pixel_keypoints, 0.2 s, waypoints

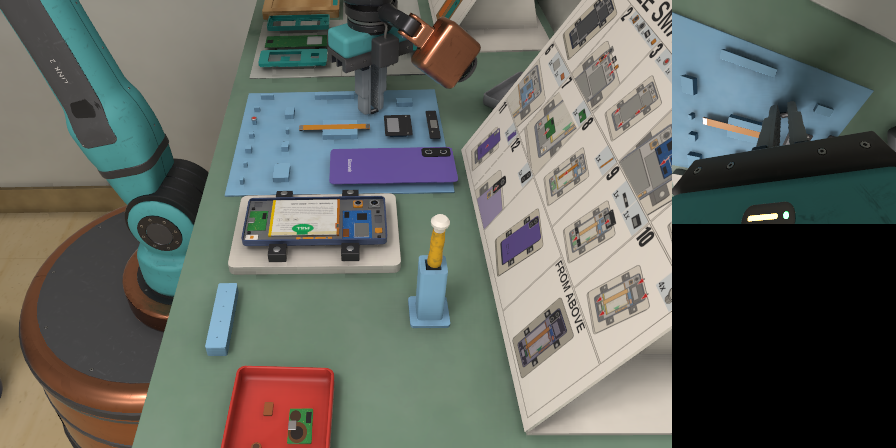R 51 -178 935, 3 75 66, 85 -36 37, 12. Camera 1364, -3 -75 -66

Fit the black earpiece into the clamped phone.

R534189491526311494539305490
